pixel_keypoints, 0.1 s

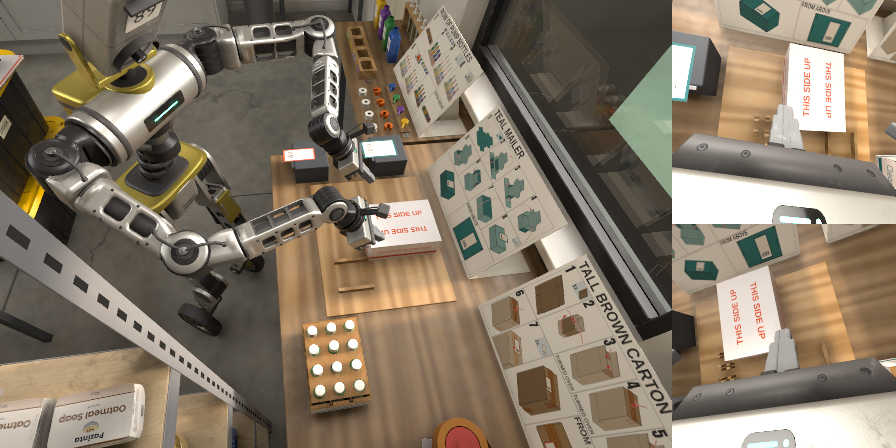R 107 30 910, 58 34 74, 11 87 -48, 0. L 94 -128 1012, 59 48 65, 1 80 -60, 0. Base. Camera 948, 4 -55 -84

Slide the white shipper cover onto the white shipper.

R516491500541510500542521500 L508389500533433500532425500 B535501523
